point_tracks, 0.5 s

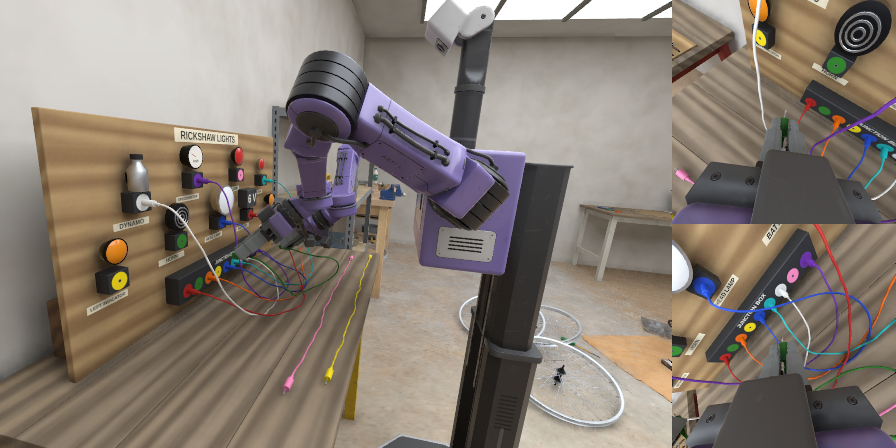R -144 58 956, -77 54 33, 55 30 78, 12. L -213 62 734, -78 62 -5, -24 -22 95, 12. Base. Camera 435, 6 -97 -22
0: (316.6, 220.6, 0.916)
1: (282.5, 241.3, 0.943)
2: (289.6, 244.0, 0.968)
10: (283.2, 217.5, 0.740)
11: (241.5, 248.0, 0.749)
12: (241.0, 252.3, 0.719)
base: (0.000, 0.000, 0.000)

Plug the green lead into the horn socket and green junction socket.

0: (285.6, 240.7, 0.863)
1: (245.3, 262.8, 0.856)
2: (248.9, 264.7, 0.873)
10: (259.0, 211.3, 0.730)
11: (221.5, 239.4, 0.762)
12: (217.8, 241.6, 0.743)
